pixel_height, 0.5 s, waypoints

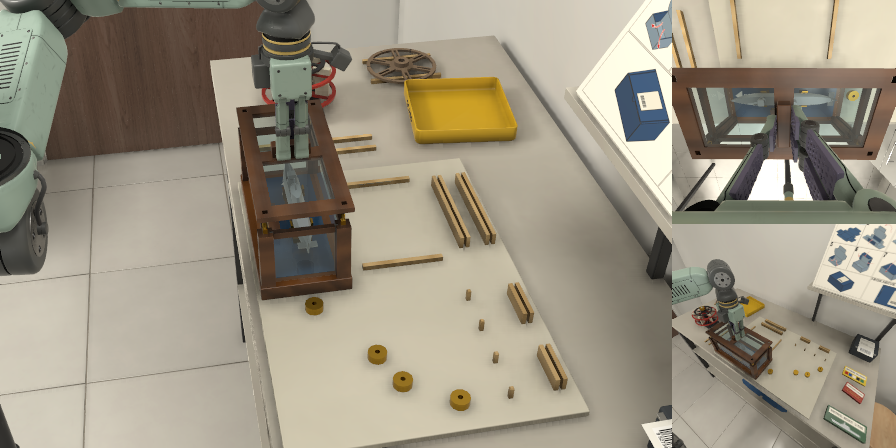R -64 714 1078, 0 100 0, 18 0 -98, 15. Base. Camera 891, 0 62 78, 100 0 0

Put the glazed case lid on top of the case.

R289145171500500500485 B500500500
